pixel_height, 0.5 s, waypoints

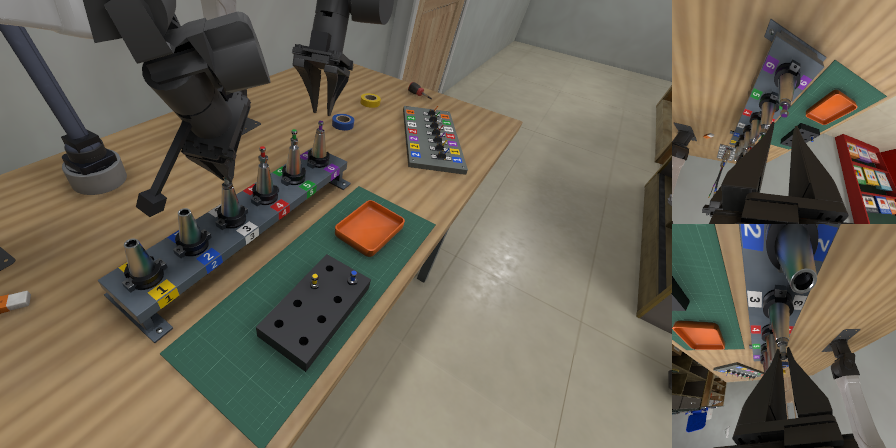R -139 329 439, 15 83 54, -97 0 25, 10. L 2 301 635, -11 90 -42, 95 -2 -30, 26. Camera 472, 6 69 72, 100 -9 0

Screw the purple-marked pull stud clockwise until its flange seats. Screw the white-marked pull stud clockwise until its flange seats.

R225174143499606501490 L322107171500500500500
